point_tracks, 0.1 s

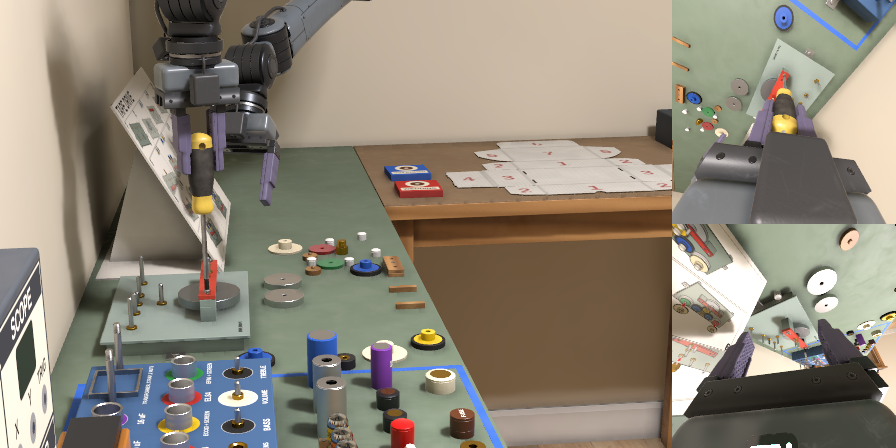R -153 -44 1633, -10 95 -29, 97 4 -22, 90. L -170 -78 1371, 1 96 28, -92 12 -37, 31. Base. Camera 526, -2 -96 -27
0: (242.3, 119.0, 1.667)
1: (197.0, 192.5, 1.645)
2: (267.7, 194.9, 1.621)
10: (194.8, 64.4, 1.337)
11: (179.3, 162.5, 1.361)
12: (218.9, 158.5, 1.380)
base: (0.000, 0.000, 0.000)

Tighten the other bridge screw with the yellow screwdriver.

0: (242.4, 119.0, 1.667)
1: (197.1, 192.5, 1.645)
2: (267.8, 194.9, 1.620)
10: (194.4, 62.4, 1.336)
11: (191.7, 159.9, 1.363)
12: (205.4, 157.4, 1.376)
